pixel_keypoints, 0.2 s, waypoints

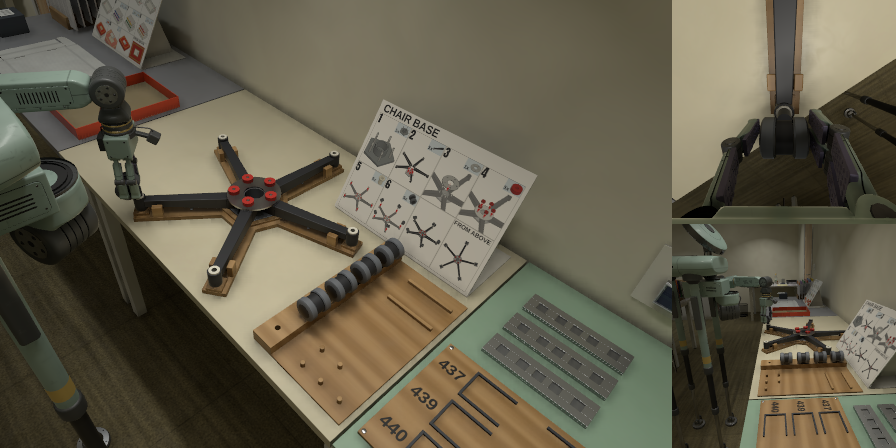R -488 -98 1182, -7 75 65, 13 66 -74, 61. Base. Camera 828, 6 -75 -66

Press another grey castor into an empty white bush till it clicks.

R286373500300423500294453500 B500500500
